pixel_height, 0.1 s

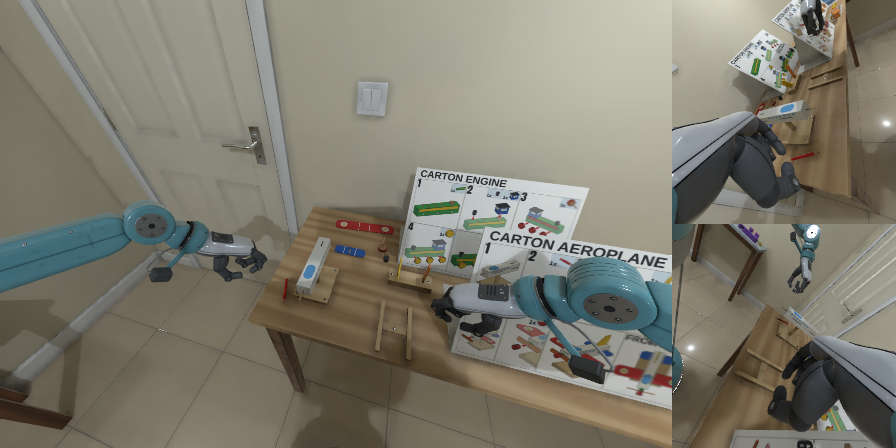R 231 437 202, -4 100 3, -86 -5 51, 5, tips 18 32 106, 18 62 108, 7 44 74. L -210 440 319, 5 100 -3, -88 3 -47, 6, tips 17 -32 106, 18 -62 108, 7 -44 74. Base. Head 3 41. Camera 570, 0 66 75, 100 0 0

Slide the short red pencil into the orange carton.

R453323133500500500501t500500500i500500500m499500500 L260263121493527500499t500500500i500500501m500500501 B500500500
